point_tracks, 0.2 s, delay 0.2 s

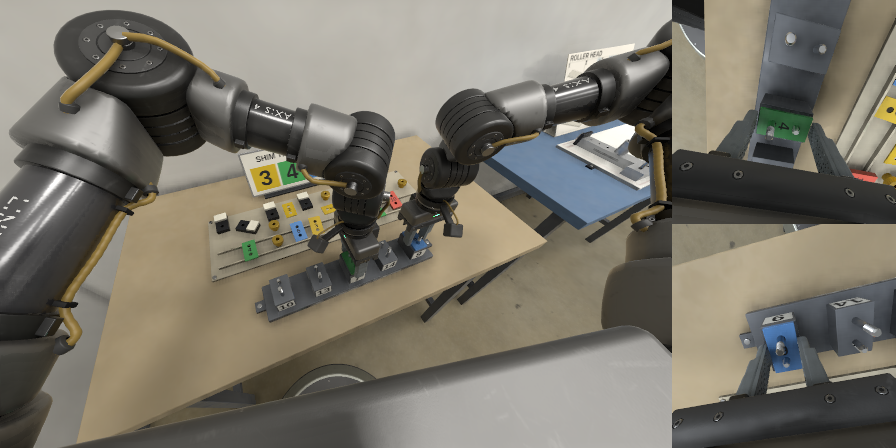R 196 33 555, 0 64 77, -92 30 -24, 33. L 38 81 512, 0 64 77, -38 -71 59, 62. Base. Head -10 50. Camera 1364, 0 -64 -77
0: (430.0, 201.8, 0.462)
1: (423.0, 232.9, 0.561)
2: (405.1, 239.6, 0.548)
10: (354.9, 225.4, 0.420)
11: (344.3, 244.5, 0.537)
12: (359.4, 273.6, 0.488)
base: (0.000, 0.000, 0.000)
head: (-0.173, 0.881)

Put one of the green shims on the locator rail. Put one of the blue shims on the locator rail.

0: (430.1, 201.8, 0.462)
1: (425.5, 232.0, 0.563)
2: (402.5, 240.5, 0.546)
10: (354.4, 226.1, 0.421)
11: (342.9, 242.8, 0.541)
12: (360.2, 276.3, 0.486)
base: (0.000, 0.000, 0.001)
head: (-0.175, 0.881)
